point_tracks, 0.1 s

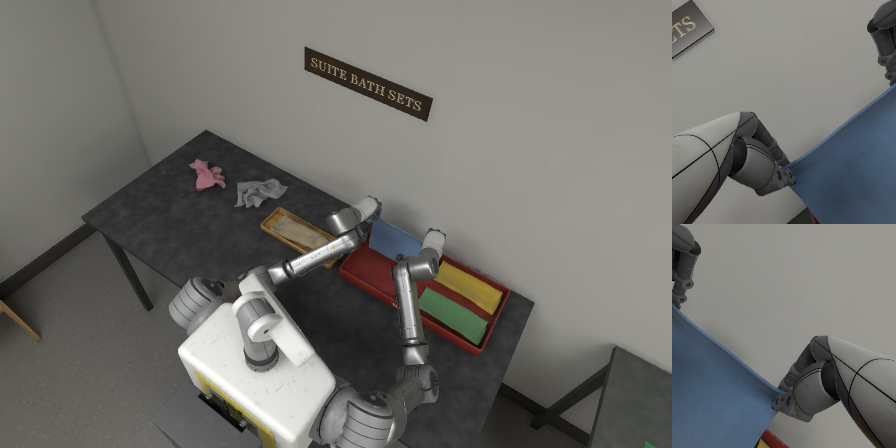R 333 72 1558, 17 21 96, 40 -91 13, 0, tips 17 40 135, 18 55 136, 7 48 68, -11 46 60. L 149 -28 1628, 29 27 92, -60 80 -5, 0, tips 17 -41 135, 17 -58 136, 7 -49 67, -11 -47 60. Base. Camera 1433, 6 -64 -77
0: (430.3, 237.4, 1.443)
1: (427.8, 246.0, 1.557)
2: (429.9, 240.9, 1.560)
3: (0.017, 0.040, 0.135)
4: (0.018, 0.055, 0.136)
5: (0.007, 0.048, 0.068)
6: (-0.011, 0.046, 0.060)
10: (368.2, 205.4, 1.518)
11: (373.7, 217.6, 1.627)
12: (377.0, 213.3, 1.628)
13: (0.017, -0.041, 0.135)
14: (0.017, -0.058, 0.136)
15: (0.007, -0.049, 0.067)
16: (-0.011, -0.047, 0.060)
base: (0.000, 0.000, 0.000)

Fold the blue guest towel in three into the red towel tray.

0: (430.4, 237.4, 1.443)
1: (427.9, 246.1, 1.557)
2: (430.0, 240.9, 1.559)
3: (0.019, 0.064, 0.125)
4: (0.023, 0.032, 0.125)
6: (-0.011, 0.045, 0.061)
10: (368.0, 205.3, 1.518)
11: (373.5, 217.5, 1.628)
12: (376.7, 213.2, 1.629)
13: (0.020, -0.066, 0.125)
14: (0.022, -0.034, 0.126)
15: (0.007, -0.048, 0.068)
16: (-0.011, -0.046, 0.060)
